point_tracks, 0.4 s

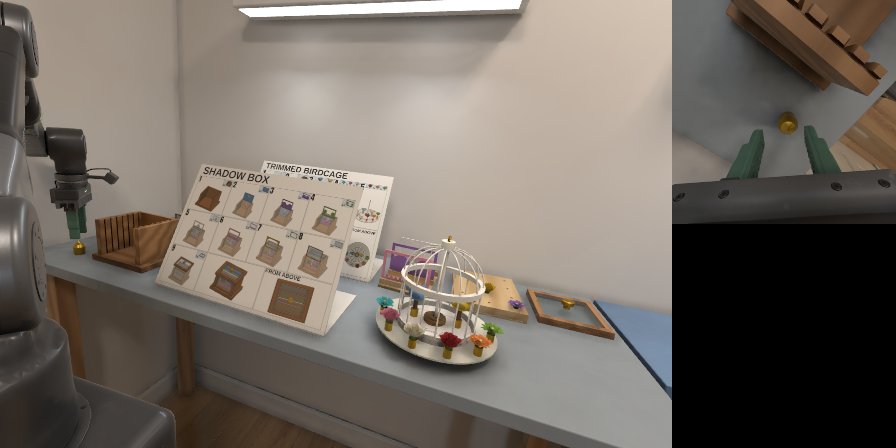R -674 19 882, -8 96 25, 36 26 -90, 44. Base. Camera 1162, 9 -96 -25
0: (72.2, 184.8, 0.852)
1: (81.3, 226.9, 0.911)
2: (73.3, 233.9, 0.853)
base: (0.000, 0.000, 0.000)

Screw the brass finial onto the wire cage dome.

0: (73.0, 185.1, 0.852)
1: (82.1, 227.2, 0.911)
2: (74.2, 234.1, 0.853)
